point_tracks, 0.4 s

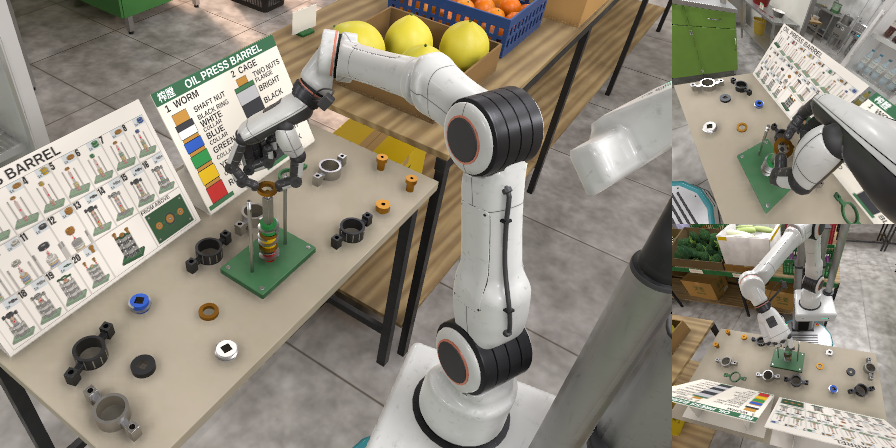R -135 -65 1190, -1 90 44, -100 -3 2, 17, tips 24 40 155, 24 92 157, 9 64 89, -15 61 79, -31 60 72. Base. Camera 959, 6 -74 -67
0: (263.7, 130.4, 1.137)
1: (275.3, 189.8, 1.190)
2: (256.5, 189.4, 1.190)
3: (0.024, 0.040, 0.155)
4: (0.024, 0.092, 0.157)
5: (0.009, 0.064, 0.089)
6: (-0.015, 0.061, 0.079)
7: (-0.031, 0.060, 0.072)
base: (0.000, 0.000, 0.000)

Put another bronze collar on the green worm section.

0: (264.0, 137.4, 1.147)
1: (271.8, 195.9, 1.200)
2: (260.7, 195.6, 1.200)
3: (0.025, 0.048, 0.152)
4: (0.025, 0.085, 0.154)
6: (-0.015, 0.062, 0.078)
7: (-0.031, 0.059, 0.072)
